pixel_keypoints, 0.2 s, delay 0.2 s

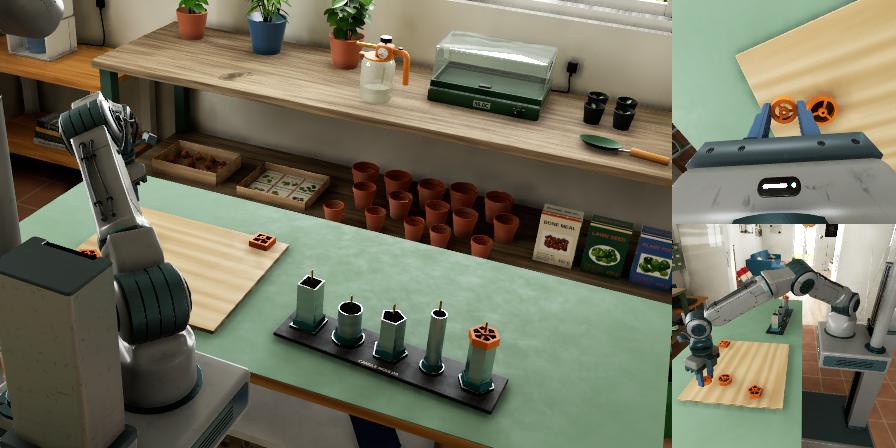R -495 -46 2020, -1 83 56, 80 34 -49, 36. Base. Camera 1047, 6 -87 -49

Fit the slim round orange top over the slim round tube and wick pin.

R315403467318469464324473473 B500500500
